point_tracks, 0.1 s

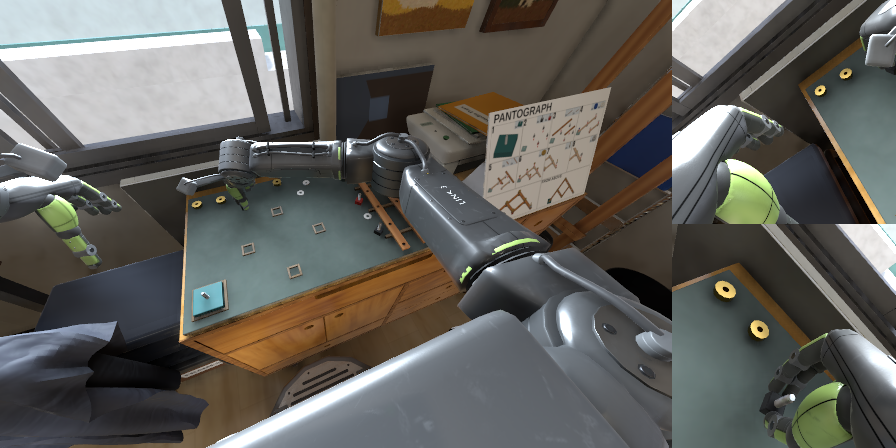R -258 -59 622, -1 62 79, -58 -65 50, 15, tips 15 31 124, 24 61 126, 6 61 125, -10 41 57, -21 41 52. L -384 12 368, 0 63 78, 36 72 -59, 96, tips 15 12 123, 21 -106 124, 4 -106 125, -13 -107 122, -28 -104 102. Base. Head -21 51. Camera 501, 0 -63 -78
0: (226.1, 166.6, 0.528)
1: (244.6, 205.6, 0.614)
2: (239.8, 198.0, 0.631)
3: (0.015, 0.031, 0.124)
4: (0.024, 0.061, 0.126)
5: (0.006, 0.061, 0.125)
6: (-0.010, 0.041, 0.057)
7: (-0.021, 0.041, 0.052)
10: (21.5, 171.4, 0.275)
11: (91.4, 259.4, 0.334)
12: (109.2, 206.4, 0.402)
13: (0.015, 0.012, 0.123)
14: (0.021, -0.106, 0.124)
15: (0.004, -0.106, 0.125)
16: (-0.013, -0.107, 0.122)
17: (-0.028, -0.104, 0.102)
base: (0.000, 0.000, 0.000)
head: (-0.372, 0.890)

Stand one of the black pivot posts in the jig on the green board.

0: (244.1, 163.6, 0.524)
1: (258.7, 201.8, 0.613)
2: (256.6, 197.0, 0.624)
3: (0.016, 0.043, 0.120)
4: (0.023, 0.054, 0.124)
5: (0.006, 0.055, 0.123)
6: (-0.011, 0.042, 0.056)
10: (22.0, 171.4, 0.275)
11: (91.6, 259.4, 0.334)
12: (109.3, 206.4, 0.402)
head: (-0.370, 0.891)
